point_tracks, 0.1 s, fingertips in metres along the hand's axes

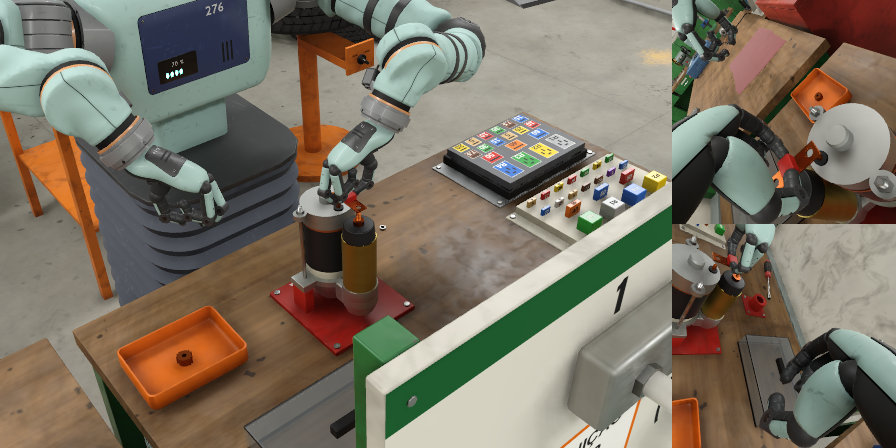R -168 4 911, 4 80 60, 98 9 -18, 6, tips 14 26 91, 15 52 91, 5 37 62. L 17 -31 1030, 4 80 60, 78 -40 48, 6, tips 15 -25 90, 16 -51 92, 6 -38 53. Base. Camera 795, -3 -80 -60
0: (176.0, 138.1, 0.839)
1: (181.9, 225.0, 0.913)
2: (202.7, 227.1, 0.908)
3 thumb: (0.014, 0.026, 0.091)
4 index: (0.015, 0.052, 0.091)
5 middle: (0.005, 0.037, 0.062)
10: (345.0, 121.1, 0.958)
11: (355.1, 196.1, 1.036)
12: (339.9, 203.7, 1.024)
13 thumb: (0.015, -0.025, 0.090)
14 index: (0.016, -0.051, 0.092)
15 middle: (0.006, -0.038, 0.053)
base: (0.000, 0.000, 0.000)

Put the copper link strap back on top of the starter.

0: (176.1, 137.9, 0.839)
1: (181.9, 224.9, 0.913)
2: (202.9, 227.0, 0.908)
4 index: (0.015, 0.052, 0.092)
5 middle: (0.005, 0.037, 0.061)
10: (345.5, 121.5, 0.958)
11: (353.0, 197.7, 1.035)
12: (341.3, 203.3, 1.025)
13 thumb: (0.016, -0.031, 0.088)
14 index: (0.016, -0.045, 0.089)
15 middle: (0.006, -0.038, 0.052)
